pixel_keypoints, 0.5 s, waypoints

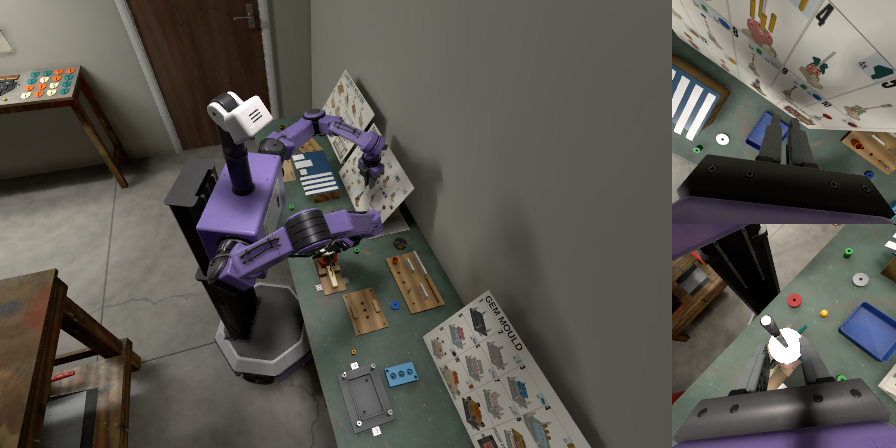R -16 69 1241, -57 34 75, 36 -72 60, 42. L 135 -160 1384, 3 57 82, 68 59 -44, 13. Base. Camera 1171, 4 -63 -78

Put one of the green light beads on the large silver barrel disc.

R527542427501564437508548433 L534407500 B500500500
